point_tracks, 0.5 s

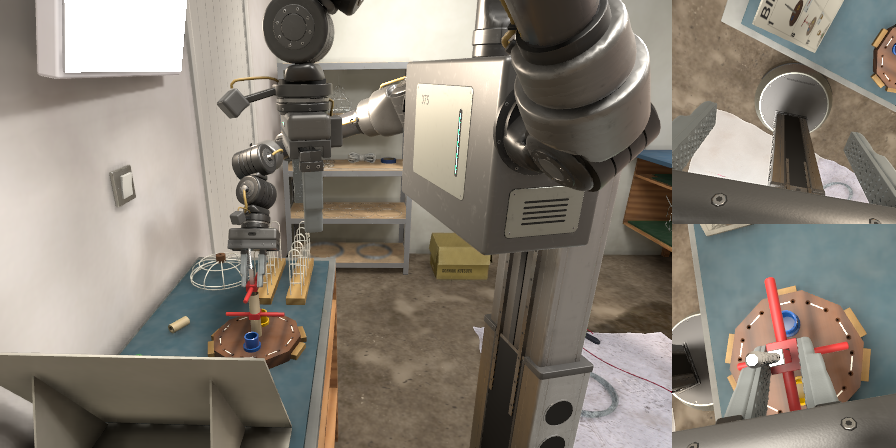R -190 132 964, -1 98 -19, -100 0 4, 24. L -38 -23 550, 1 94 34, -19 -33 92, 110. Base. Camera 1451, -1 -94 -34
0: (253.9, 228.9, 0.987)
1: (261.1, 281.0, 0.963)
2: (241.8, 280.9, 0.965)
10: (302.3, 110.0, 0.509)
11: (300.2, 192.2, 0.610)
12: (313.1, 222.1, 0.490)
base: (0.000, 0.000, 0.000)

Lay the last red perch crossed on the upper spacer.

0: (254.3, 233.0, 0.990)
1: (256.2, 285.0, 0.967)
2: (247.4, 284.9, 0.968)
10: (302.7, 109.8, 0.508)
11: (300.4, 192.1, 0.609)
12: (313.5, 222.1, 0.489)
